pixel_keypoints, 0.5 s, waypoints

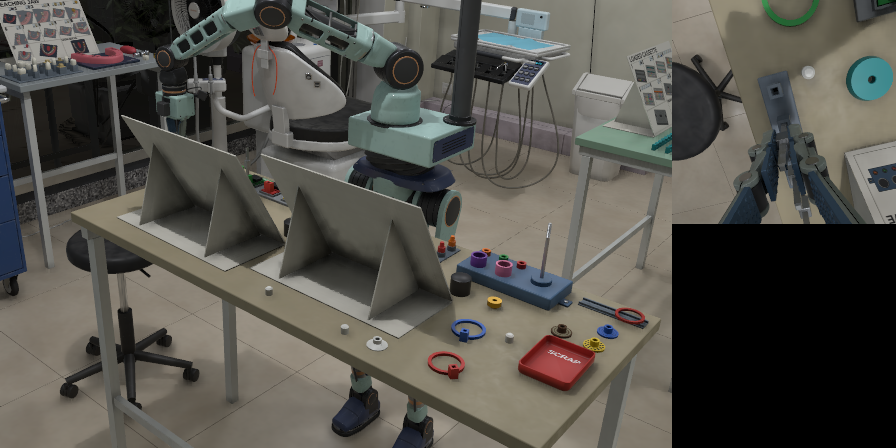R -443 -190 2154, -2 91 41, 76 29 -58, 12. Base. Camera 1676, 3 -91 -41

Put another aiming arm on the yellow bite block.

R348305483348368482353370485 B500500500
